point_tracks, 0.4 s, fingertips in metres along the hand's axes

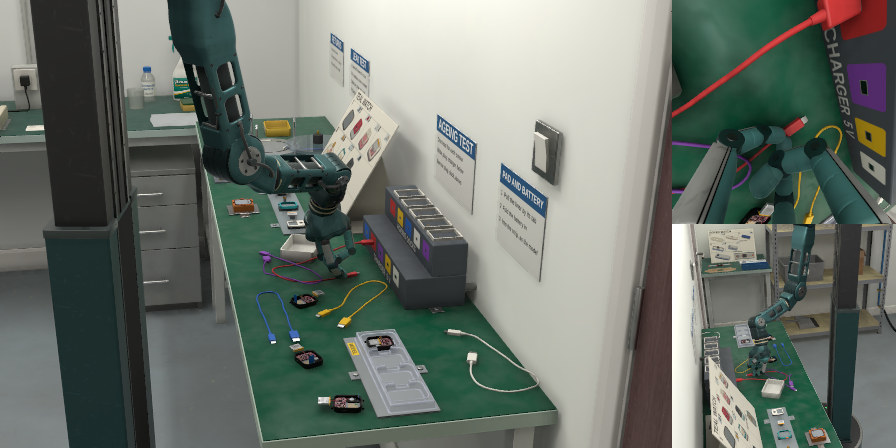R 17 106 1898, 32 90 29, 67 -1 -74, 7, tips 0 -8 146, -18 -11 99, -6 3 147. Base. Camera 775, 1 -94 -35
0: (324.7, 221.7, 1.863)
1: (338.5, 271.9, 1.908)
2: (347.1, 272.3, 1.888)
3 thumb: (0.000, -0.008, 0.146)
4 index: (-0.018, -0.011, 0.099)
5 middle: (-0.006, 0.003, 0.147)
base: (0.000, 0.000, 0.000)

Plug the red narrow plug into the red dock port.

0: (324.5, 216.0, 1.858)
1: (338.5, 266.4, 1.902)
2: (346.8, 266.8, 1.883)
3 thumb: (0.000, 0.003, 0.139)
4 index: (-0.019, -0.011, 0.099)
5 middle: (0.008, -0.005, 0.136)
